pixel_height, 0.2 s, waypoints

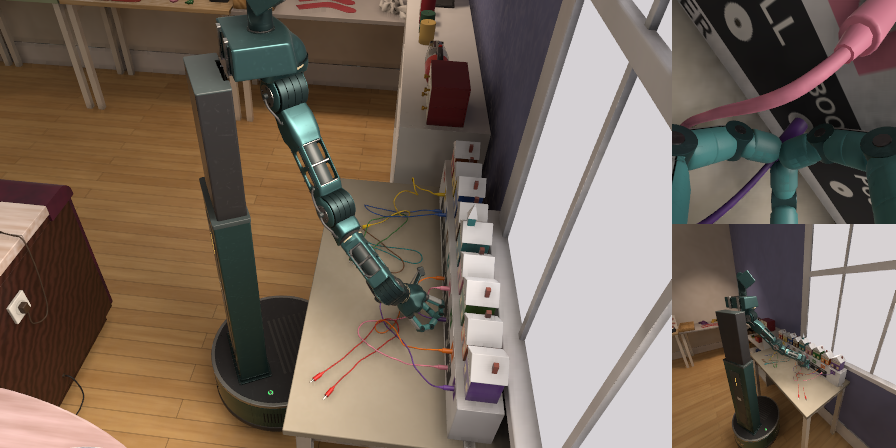R 318 1260 975, 76 64 -9, 22 -38 -90, 2, tips 0 -11 136, 5 3 133, -10 6 137. Base. Camera 1309, 1 67 74, 100 -2 0

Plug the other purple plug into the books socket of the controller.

R436317052500500500520t500491501i511507504m492504500 B500500500
